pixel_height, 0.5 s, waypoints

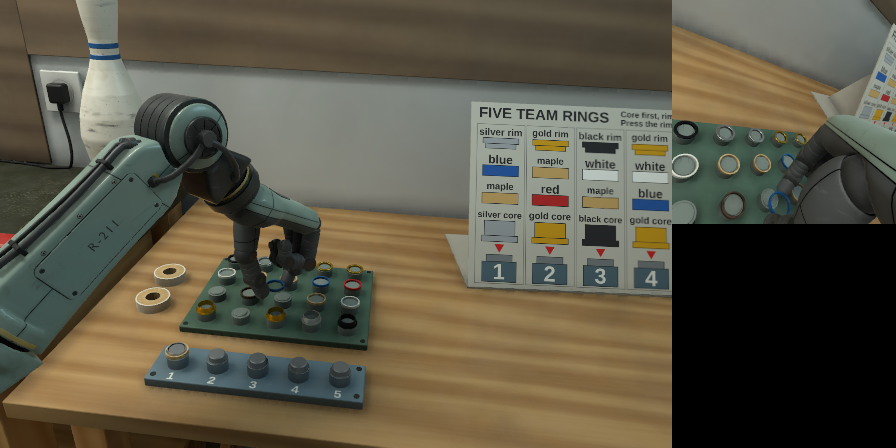R -69 358 572, 1 100 0, 73 0 69, 10, tips 20 36 148, 21 77 150, 9 53 80, -13 50 72. Camera 414, 2 42 91, 100 -4 0

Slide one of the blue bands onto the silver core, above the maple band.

R208309062501500500490t500503499i500497499m500500501r500500500
